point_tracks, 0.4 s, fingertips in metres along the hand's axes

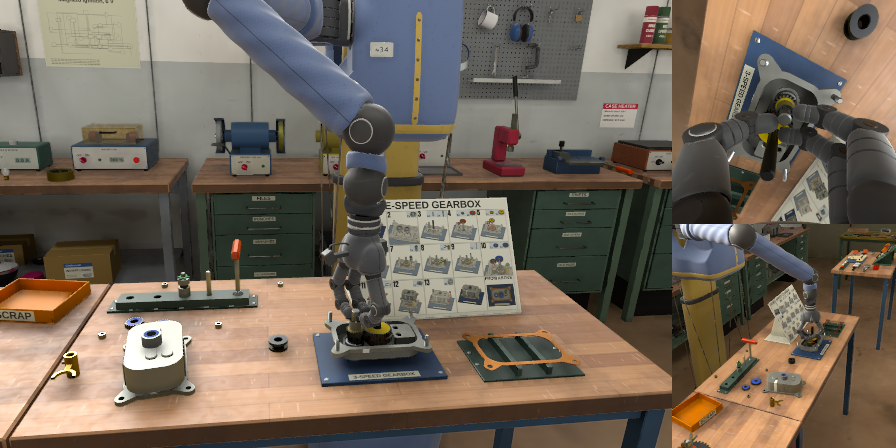R 46 181 964, -2 95 30, -49 -28 83, 7, tips 0 -18 160, 15 19 161, -15 3 158. Base. Camera 552, 2 -95 -31
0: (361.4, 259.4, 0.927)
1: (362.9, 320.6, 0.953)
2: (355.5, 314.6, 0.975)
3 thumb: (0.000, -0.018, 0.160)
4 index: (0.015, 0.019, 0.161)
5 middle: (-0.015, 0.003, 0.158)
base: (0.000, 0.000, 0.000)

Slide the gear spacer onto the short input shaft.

0: (361.5, 260.3, 0.928)
1: (364.0, 322.3, 0.951)
2: (354.7, 314.8, 0.978)
3 thumb: (0.000, -0.022, 0.160)
4 index: (0.015, 0.023, 0.160)
5 middle: (-0.015, 0.007, 0.158)
